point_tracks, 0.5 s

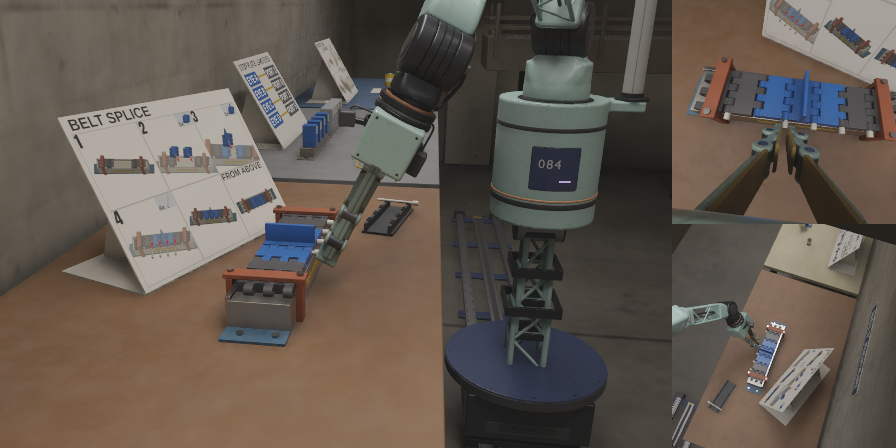R -7 40 1028, -44 83 36, 16 -32 93, 8. Base. Camera 433, 0 -95 -32
0: (364.5, 184.0, 0.986)
1: (329.0, 251.1, 1.015)
2: (331.9, 244.7, 1.042)
base: (0.000, 0.000, 0.000)

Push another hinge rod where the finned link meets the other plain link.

0: (361.3, 184.4, 0.987)
1: (326.0, 250.2, 1.020)
2: (328.1, 245.8, 1.039)
